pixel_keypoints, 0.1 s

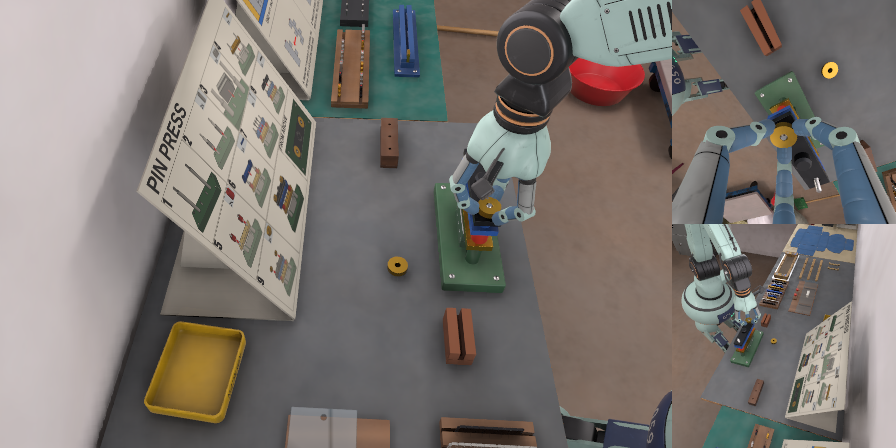R 202 -25 722, -1 63 78, -48 -69 55, 23, tips 0 -20 145, 17 10 146, -16 10 146. Base. Camera 689, 0 -63 -78

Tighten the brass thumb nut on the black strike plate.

R677371498654484503650461494t500514493i480489489m520487488 B500500500
